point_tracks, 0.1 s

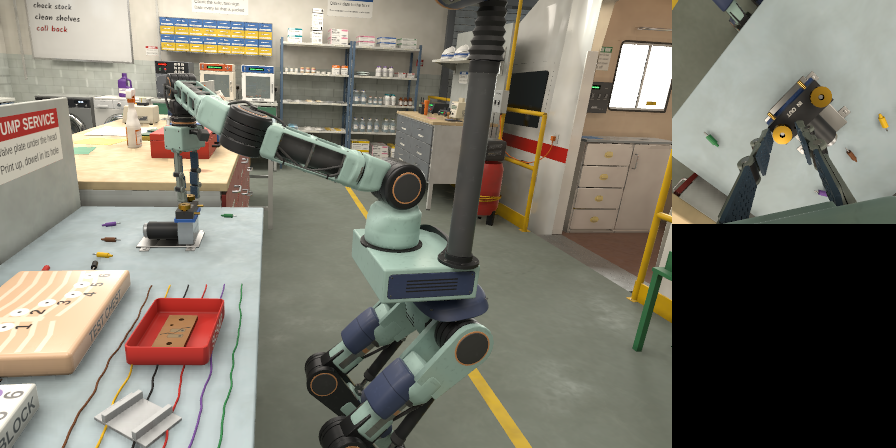R -407 -87 1283, -4 95 31, -39 27 -88, 40. Base. Camera 455, 5 -95 -31
0: (184.8, 147.9, 1.246)
1: (194.8, 189.1, 1.310)
2: (180.1, 193.8, 1.256)
base: (0.000, 0.000, 0.000)

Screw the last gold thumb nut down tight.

0: (184.8, 147.7, 1.246)
1: (193.6, 188.9, 1.311)
2: (181.2, 193.7, 1.255)
